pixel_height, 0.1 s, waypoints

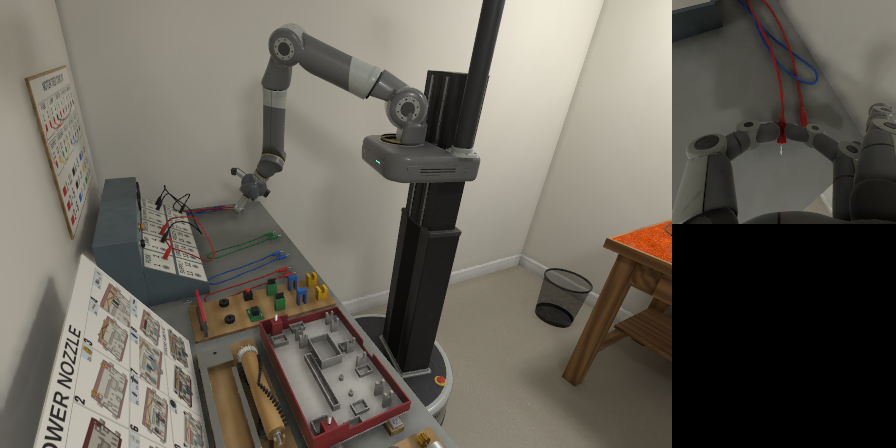R -361 574 1328, -55 81 21, 12 -17 98, 5, tips 0 -17 157, 30 114 166, 0 11 160, -30 108 169. Base. Camera 609, 3 43 90, 100 -6 0

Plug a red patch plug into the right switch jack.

R237206035501500501495t500502499i500502499m500497499r500501500 B500500500
